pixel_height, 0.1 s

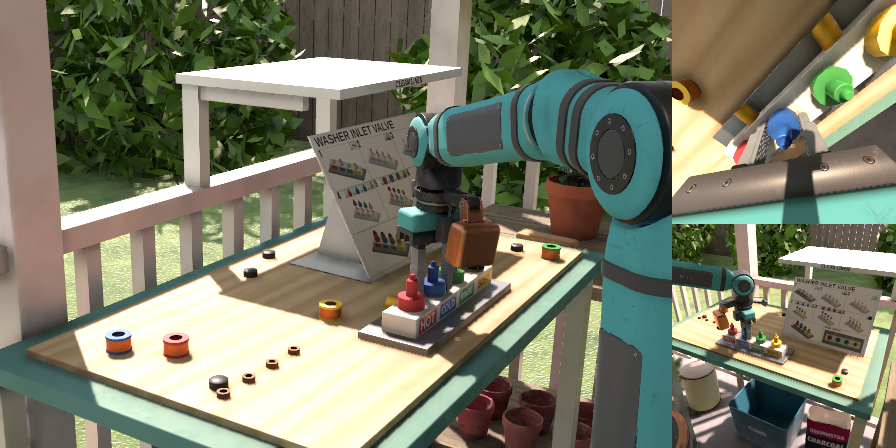R 160 446 1243, 0 100 0, 89 0 45, 41. Base. Camera 517, 1 27 96, 100 -2 0

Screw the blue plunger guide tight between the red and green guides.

R432281072500502500496 B500500500
